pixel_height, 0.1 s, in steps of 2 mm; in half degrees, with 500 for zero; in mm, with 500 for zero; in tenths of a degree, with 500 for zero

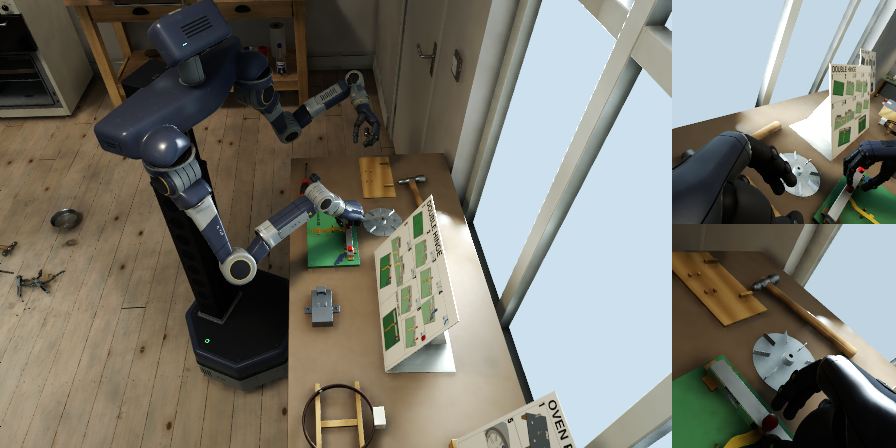R 37 1161 1075, -6 99 15, 92 0 40, 22, tips 15 29 124, 24 66 126, 6 65 125, -10 40 66, -22 39 59. L 89 1037 1348, -37 57 -73, -89 0 46, 22, tips 15 -29 124, 24 -65 125, 6 -66 125, -10 -40 66, -22 -39 59. Base. Camera 2077, 0 74 68, 100 0 0

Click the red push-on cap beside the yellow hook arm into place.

R347221456500500500500t500500500i500500500m500500500r500500500l500500500 L360140520500500500501t500500500i500499500r500500500l500500500 B500500500
